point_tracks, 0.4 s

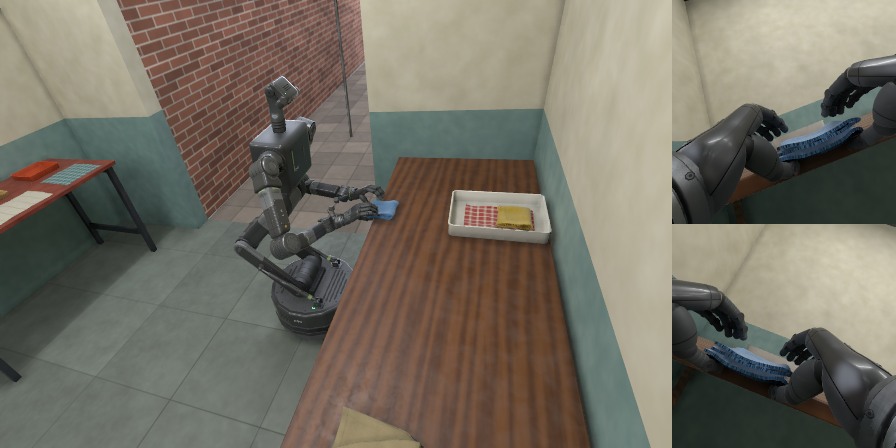R 171 -49 1690, 95 15 26, 29 -69 -66, 50, tips 15 15 125, 21 80 126, 4 79 125, -12 79 122, -27 81 109. L 202 -107 1762, 71 62 -34, -28 69 66, 51, tips 16 -14 125, 21 -79 125, 4 -81 126, -12 -79 122, -27 -80 109. Base. Camera 986, -13 -80 -58
0: (347.3, 208.3, 1.659)
1: (369.1, 217.8, 1.713)
2: (374.4, 207.2, 1.667)
3: (0.015, 0.015, 0.125)
4: (0.021, 0.080, 0.126)
5: (0.004, 0.079, 0.125)
6: (-0.012, 0.079, 0.122)
7: (-0.027, 0.081, 0.109)
10: (358.5, 186.6, 1.802)
11: (374.0, 206.3, 1.785)
12: (379.3, 195.6, 1.738)
13: (0.016, -0.014, 0.125)
14: (0.021, -0.079, 0.125)
15: (0.004, -0.081, 0.126)
16: (-0.012, -0.079, 0.122)
17: (-0.027, -0.080, 0.109)
base: (0.000, 0.000, 0.000)

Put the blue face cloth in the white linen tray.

0: (347.8, 206.6, 1.653)
1: (369.0, 216.3, 1.708)
2: (374.4, 207.6, 1.668)
3: (0.015, 0.020, 0.124)
4: (0.021, 0.074, 0.126)
5: (0.004, 0.073, 0.125)
6: (-0.012, 0.074, 0.122)
7: (-0.027, 0.075, 0.109)
10: (358.9, 185.1, 1.796)
11: (374.0, 204.8, 1.779)
12: (379.1, 196.3, 1.741)
13: (0.015, -0.020, 0.125)
14: (0.021, -0.072, 0.125)
15: (0.004, -0.074, 0.126)
16: (-0.012, -0.073, 0.122)
17: (-0.028, -0.076, 0.109)
